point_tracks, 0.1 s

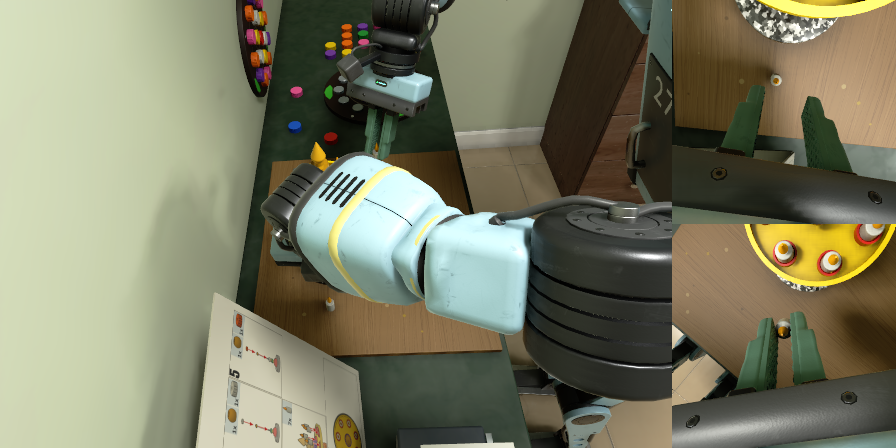R 64 -117 735, -11 83 55, -81 -40 42, 12. L -14 67 702, 10 41 91, 99 2 -11, 32. Base. Camera 1535, -8 -64 -77
0: (390.4, 69.5, 0.669)
1: (385.5, 150.8, 0.728)
2: (367.7, 143.9, 0.742)
10: (314.1, 236.6, 0.593)
11: (342.7, 268.4, 0.699)
12: (308.1, 267.5, 0.705)
base: (0.000, 0.000, 0.000)

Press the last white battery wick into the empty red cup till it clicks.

0: (357.5, 48.7, 0.662)
1: (356.3, 131.7, 0.722)
2: (344.3, 128.8, 0.729)
10: (323.4, 261.2, 0.622)
11: (343.6, 280.2, 0.735)
12: (310.3, 285.8, 0.734)
